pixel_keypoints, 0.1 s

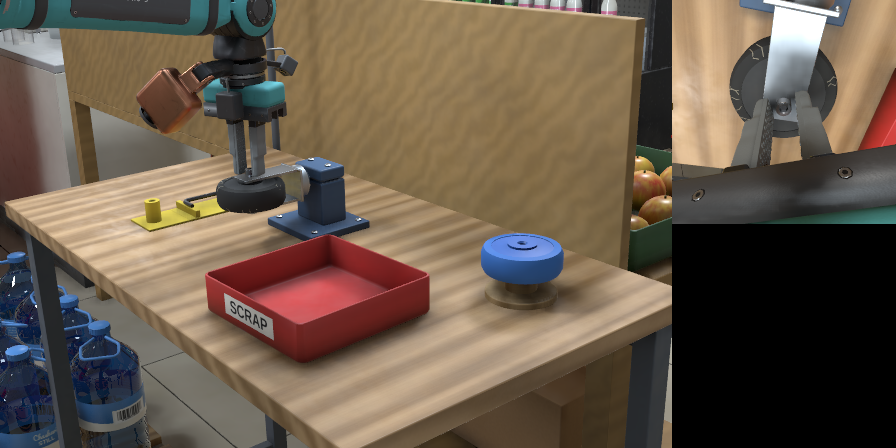R -125 -83 1317, 4 94 33, 86 14 -49, 21. Camera 481, -4 -94 -34

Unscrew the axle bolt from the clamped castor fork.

R407288500407410496418412504
